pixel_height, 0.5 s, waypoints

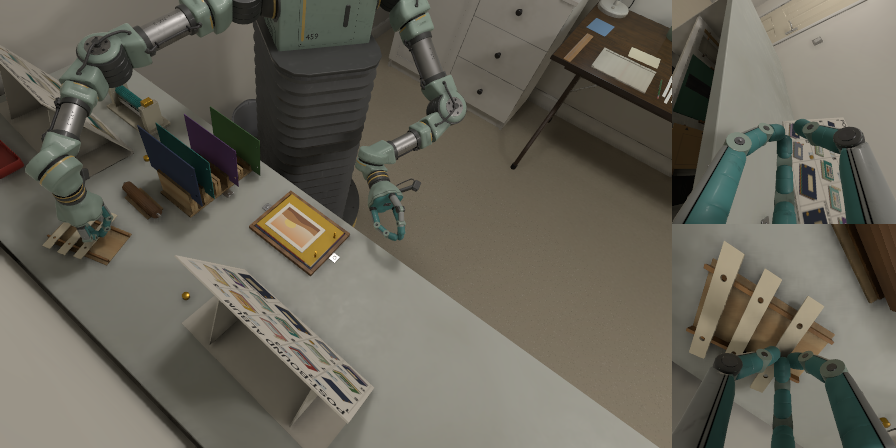R -473 923 556, 0 100 0, 95 1 -33, 2, tips 0 -14 146, 4 10 145, -3 -1 141. L 264 872 577, 25 8 -96, 15 -99 -4, 8, tips 0 21 147, 7 -3 146, -7 -3 146. Base. Camera 968, 10 82 56, 99 -12 0

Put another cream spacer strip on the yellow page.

R135231078502434501498t500510495i491488493m503500498 L396233096500500500498t500500500i499500500m502500499 B500500500
